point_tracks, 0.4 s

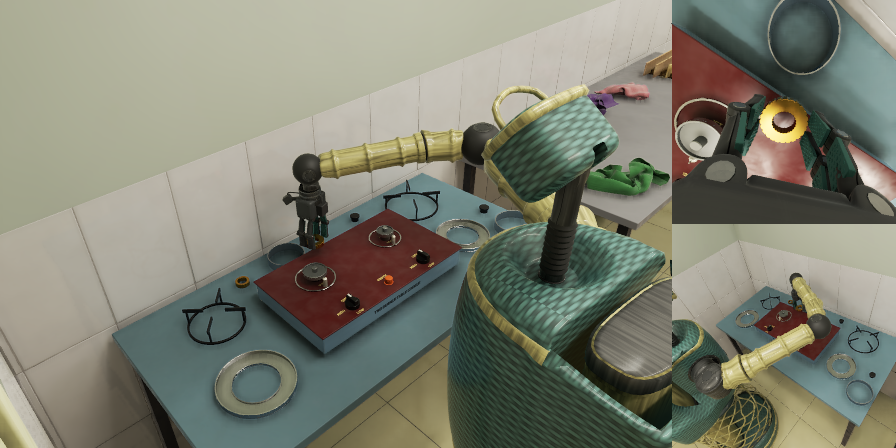R -66 38 1654, 5 83 56, 53 -50 69, 58. Base. Camera 1080, -6 -83 -56
0: (310.0, 201.9, 1.587)
1: (305.7, 242.5, 1.627)
2: (320.0, 229.2, 1.681)
base: (0.000, 0.000, 0.000)

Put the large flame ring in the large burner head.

0: (308.5, 213.3, 1.494)
1: (305.0, 255.4, 1.537)
2: (318.7, 242.3, 1.585)
